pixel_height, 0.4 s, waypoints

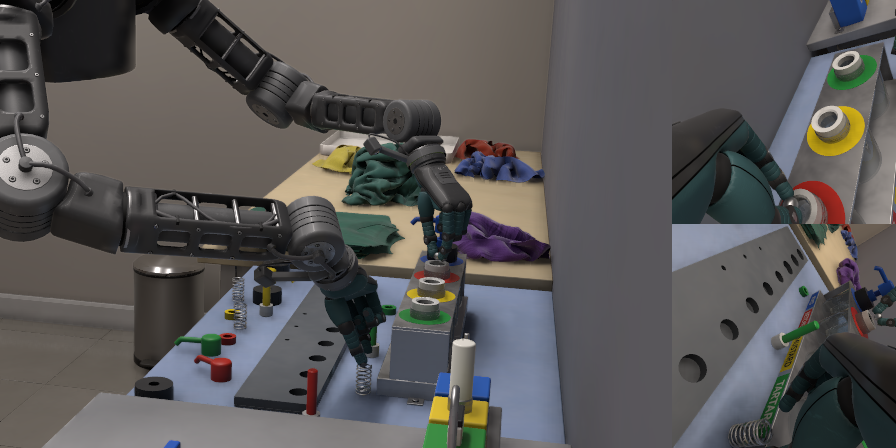R 57 496 1336, 35 93 -7, 18 0 98, 21, tips 15 22 124, 15 72 126, 6 44 74, -10 40 66. L 180 413 1577, 0 100 0, -56 1 83, 1, tips 15 -35 124, 16 -58 125, 7 -45 63, -10 -42 56. Base. Camera 559, 1 23 97, 100 -4 0

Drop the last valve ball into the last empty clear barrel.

R362363043500500500501t500500500i500500500m500500500r500500500 L438254141500500500499t501490497i502510497m500500500r500501500 B500500500
